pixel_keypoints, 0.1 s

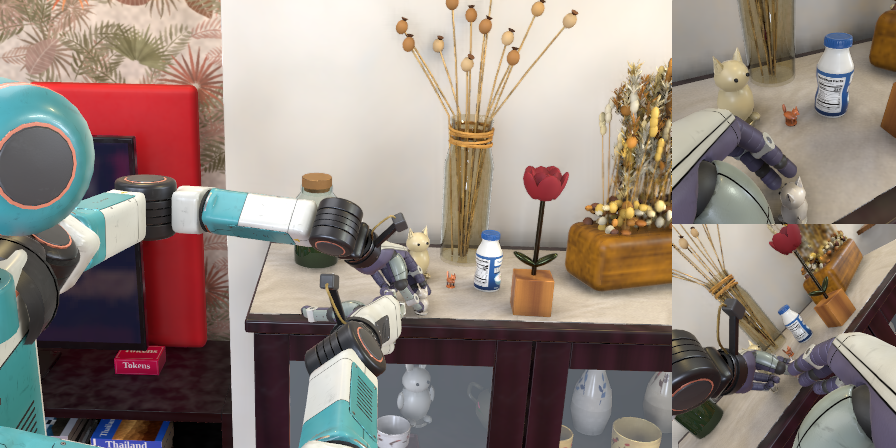R 17 112 1157, -45 -9 89, 89 -13 43, 93, tips 15 -14 120, 21 108 117, 4 109 121, -13 110 118, -28 105 96. L 139 122 1367, 55 82 16, -19 31 -93, 41, tips 15 -20 122, 24 -76 123, 6 -75 122, -9 -31 78, -18 -32 70. Camera 579, 2 -95 -32

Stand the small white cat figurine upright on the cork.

R554641500t500499499i500500500r500500500l500500500 L543520500580617502583597498t500500500i500500500m500500500r500500500l501500500
